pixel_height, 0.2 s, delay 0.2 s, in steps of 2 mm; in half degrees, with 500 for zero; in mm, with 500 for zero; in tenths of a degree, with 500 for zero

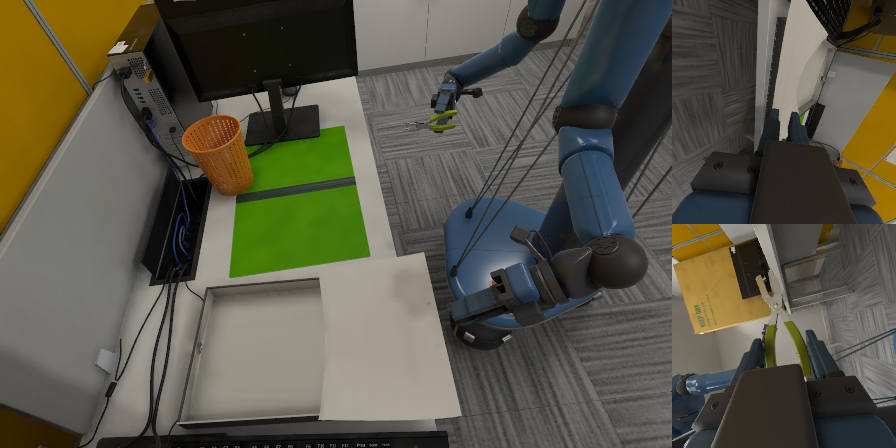R 233 701 964, -38 0 -92, 6 100 -2, 60. L 141 591 284, -85 53 -4, -53 -85 -2, 16. Base. Camera 1436, -9 76 64, 99 11 0

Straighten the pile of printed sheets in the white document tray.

R438119367500500500492 L451320407497495508540 B500500500
